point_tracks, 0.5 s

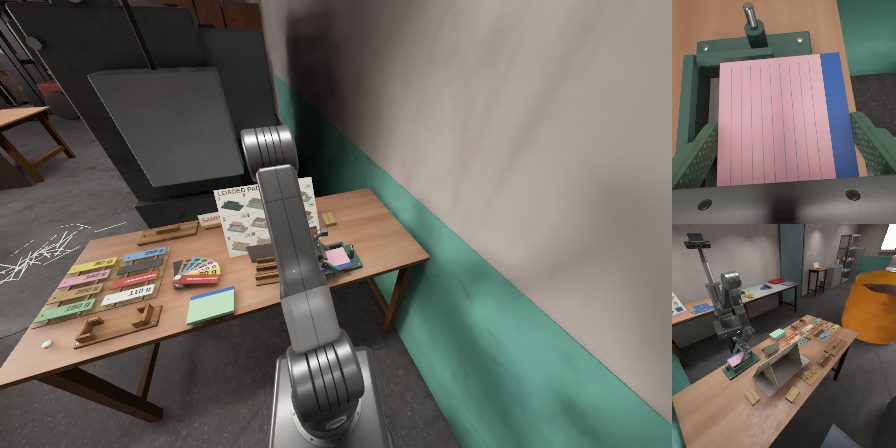R -19 144 915, 60 45 65, 33 61 -72, 105. Base. Camera 763, 0 -77 -64
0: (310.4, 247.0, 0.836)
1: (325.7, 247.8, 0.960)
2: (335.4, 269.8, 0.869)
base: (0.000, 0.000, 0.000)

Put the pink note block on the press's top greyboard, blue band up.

0: (310.9, 249.4, 0.842)
1: (325.6, 249.2, 0.968)
2: (335.8, 272.3, 0.875)
